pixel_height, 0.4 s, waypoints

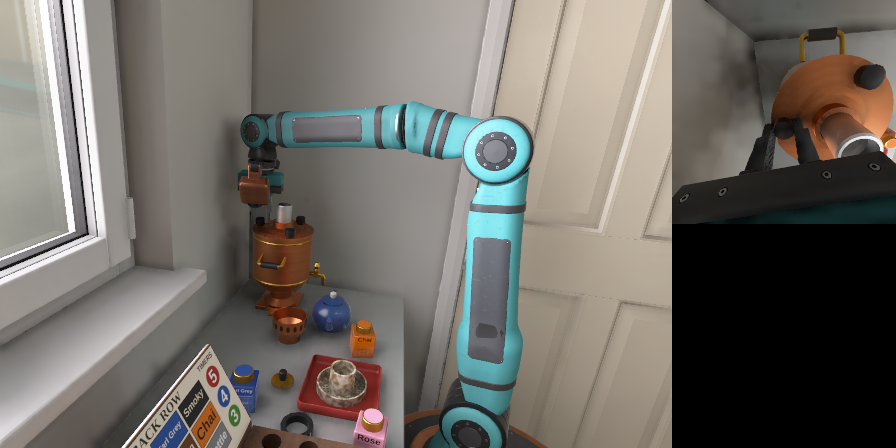R -175 316 1007, 0 100 0, 100 0 -1, 25. Camera 558, 2 30 95, 100 -8 0

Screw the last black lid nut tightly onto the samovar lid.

R260217240500580500475
